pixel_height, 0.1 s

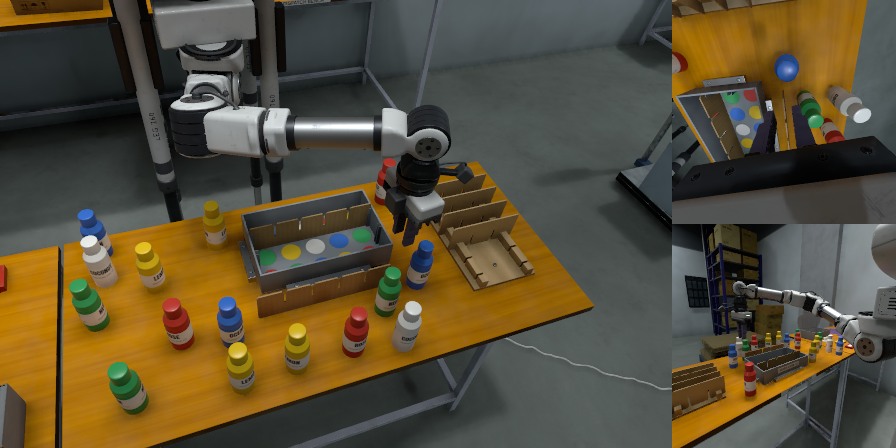R 164 666 597, 0 100 0, 45 -1 -89, 23. Base. Camera 824, 5 73 68, 100 -6 0

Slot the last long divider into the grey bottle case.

R377243143500505500500 B500500500
